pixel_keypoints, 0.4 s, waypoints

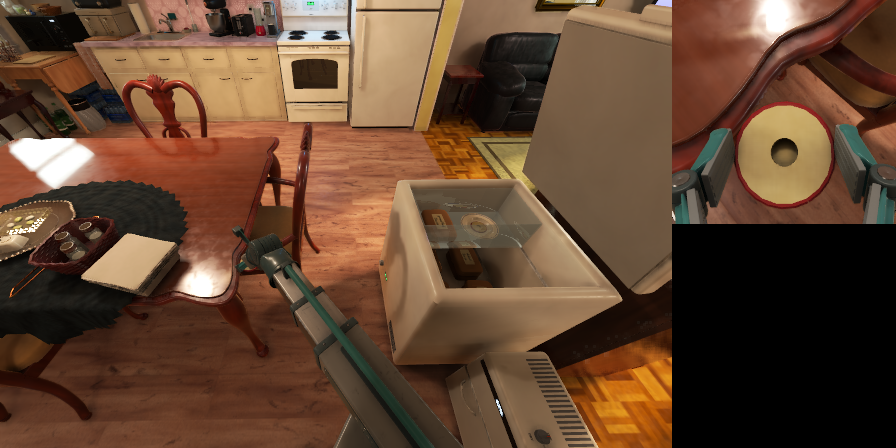R -299 124 841, -50 25 83, 62 -57 54, 70. Base. Camera 907, 0 -68 -73

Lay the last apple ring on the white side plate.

R464528510444543526463526510 B500500500
